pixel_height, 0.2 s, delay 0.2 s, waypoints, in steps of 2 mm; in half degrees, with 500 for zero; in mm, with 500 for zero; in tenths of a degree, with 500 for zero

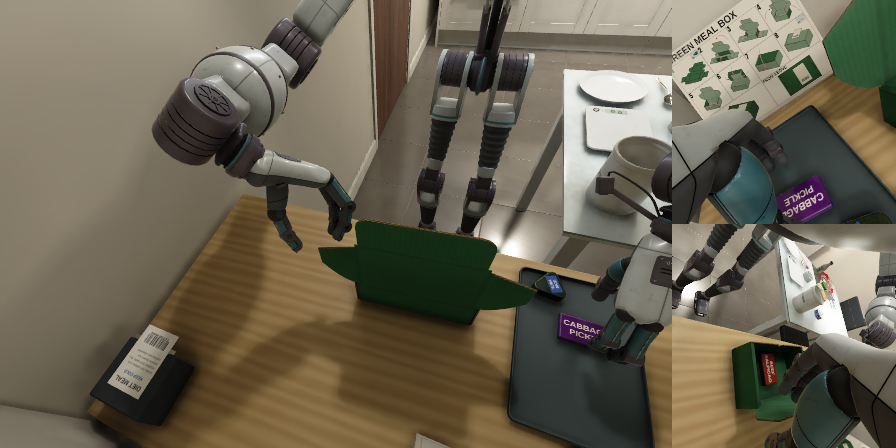R -95 452 327, 9 90 -43, 90 11 42, 50, tips 21 23 153, 30 93 154, 6 94 154. L 373 583 204, -1 100 1, 39 0 92, 73, tips 21 -11 153, 30 -104 155, 6 -104 154. Base. Camera 1500, -10 79 60, 99 13 0

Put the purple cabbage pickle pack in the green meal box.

R314234524500500500501t500500500i500501500m500500501 L597319453499500499501t500500500i500500500m500499500 B500500500
